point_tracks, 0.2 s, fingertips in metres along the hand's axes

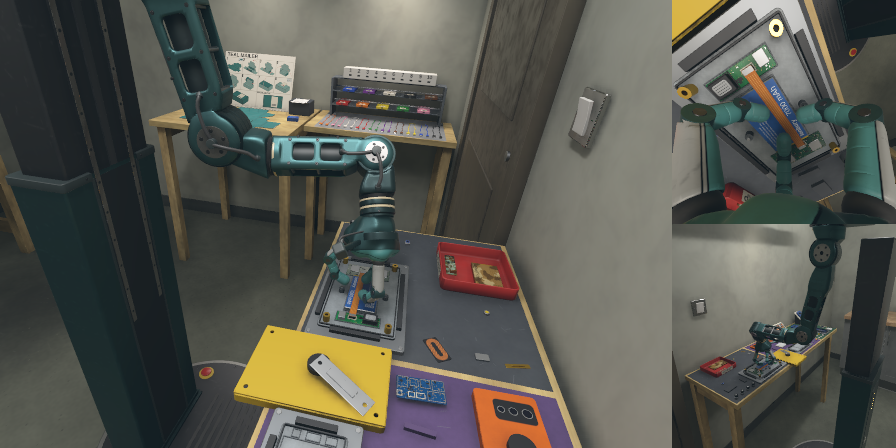R 39 120 692, -21 84 49, -31 -54 79, 34, tips 0 -27 137, 21 12 136, -22 13 137. Base. Camera 1305, 6 -88 -48
0: (372.7, 233.9, 0.632)
1: (360.9, 296.9, 0.670)
2: (350.8, 277.5, 0.713)
3 thumb: (0.000, -0.027, 0.137)
4 index: (0.021, 0.012, 0.136)
5 middle: (-0.022, 0.013, 0.137)
base: (0.000, 0.000, 0.000)

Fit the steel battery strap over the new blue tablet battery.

0: (372.1, 231.6, 0.631)
1: (361.0, 296.1, 0.666)
2: (349.6, 274.3, 0.714)
3 thumb: (0.000, -0.029, 0.137)
4 index: (0.025, 0.015, 0.136)
5 middle: (-0.025, 0.014, 0.136)
